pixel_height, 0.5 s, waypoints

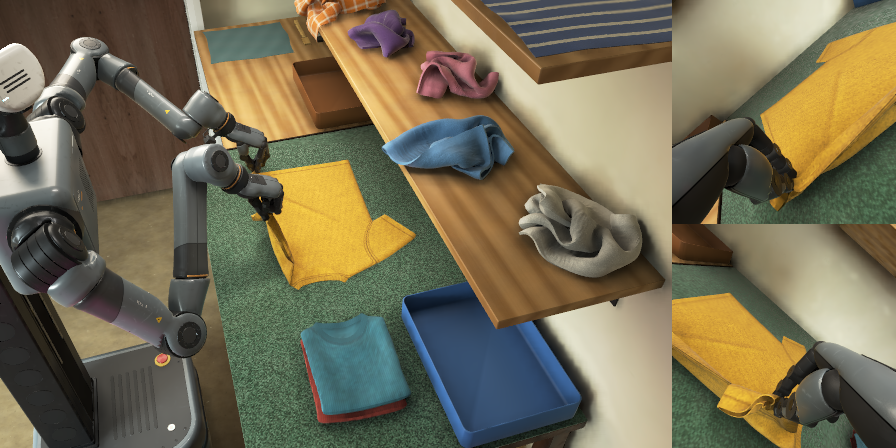R -172 937 1046, 2 100 2, 93 -3 37, 0, tips 14 41 124, 24 53 126, 6 45 64, -14 42 56. L -234 1015 1322, 2 100 0, -98 2 -21, 0, tips 14 -42 124, 24 -50 125, 6 -52 125, -13 -47 121. Base. Camera 1070, -1 68 73, 100 2 0

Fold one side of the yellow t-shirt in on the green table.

R272217117500500500500t503512496i499486494m500499501r500500500 L257166053t507466482i498522490m500512494r500500500 B500500500
